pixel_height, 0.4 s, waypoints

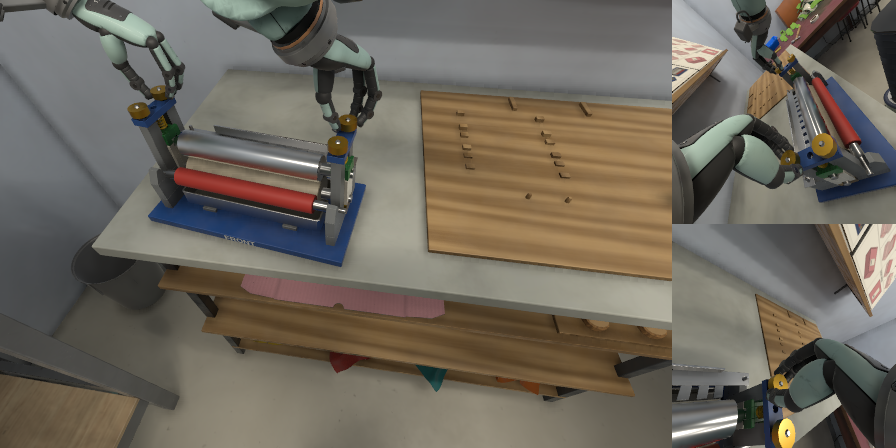R 13 227 353, 5 100 -2, 82 -3 57, 17, tips 13 25 104, 18 54 105, 3 55 105. L -254 227 425, 2 100 0, -100 2 -8, 17, tips 14 -24 104, 17 -53 105, 3 -53 105. Base. Head 0 34. Camera 401, 0 78 62, 100 0 0

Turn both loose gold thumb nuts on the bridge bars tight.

R345117177500471500505t500498500i500502500m500503500 L158087177500471501504t500503500i500498500m500498500 B500500500
